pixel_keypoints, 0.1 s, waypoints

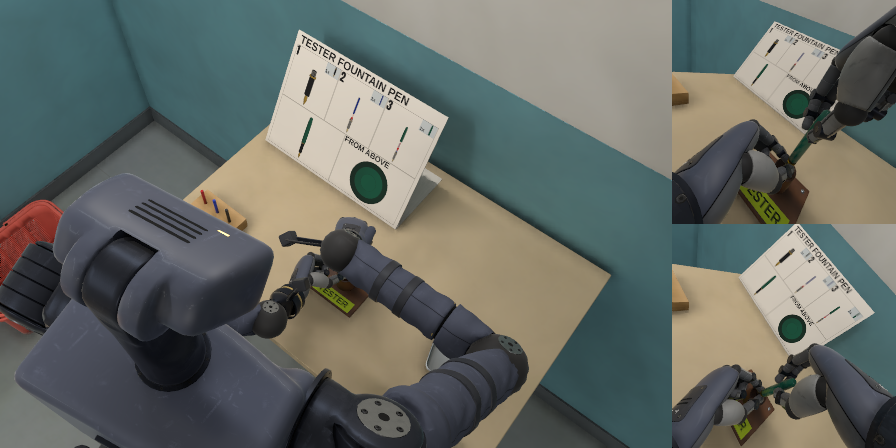R 19 61 1296, 1 54 84, 21 -82 52, 7, tips 16 38 122, 23 59 124, 6 61 124, -10 41 57, -21 40 52. L 13 102 1362, 84 7 54, 26 82 -51, 0, tips 15 -39 123, 16 -56 125, 7 -45 63, -10 -43 56, -22 -42 51. Base. Camera 1274, 0 -53 -85

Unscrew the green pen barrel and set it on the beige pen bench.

R509497499510549501507538498t499506498i499497499m500496498r500500500l500500500 L458567499507576499505564499t508468483i508536479m500500500r500500500l500500500 B500500500
